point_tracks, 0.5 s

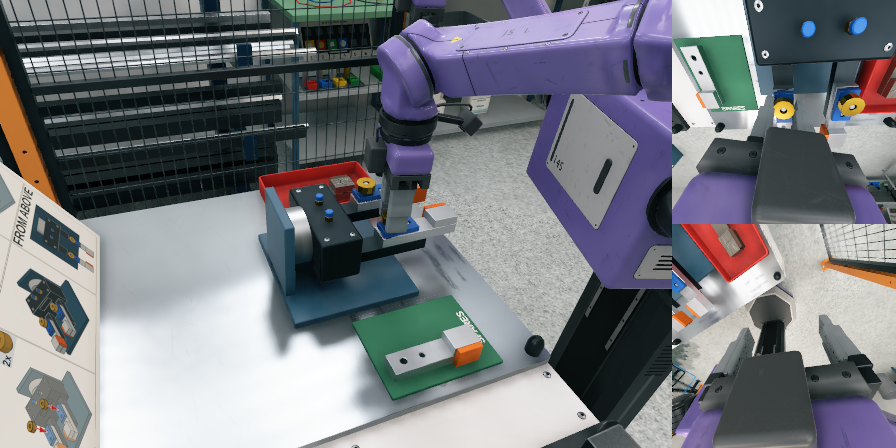R 141 -293 833, -5 79 61, -4 -61 79, 94. L 79 -12 653, -5 80 60, -14 -60 79, 28. Base. Camera 502, 5 -79 -61
0: (426.2, -18.1, 0.760)
1: (421.0, 68.2, 0.788)
2: (409.6, 46.8, 0.878)
10: (404.2, 136.0, 0.581)
11: (388.4, 204.6, 0.672)
12: (396.4, 225.2, 0.634)
base: (0.000, 0.000, 0.000)

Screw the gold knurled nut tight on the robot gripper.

0: (426.2, -18.2, 0.760)
1: (421.0, 68.1, 0.788)
2: (409.6, 46.7, 0.878)
10: (404.1, 135.6, 0.582)
11: (404.0, 211.1, 0.661)
12: (380.6, 217.6, 0.647)
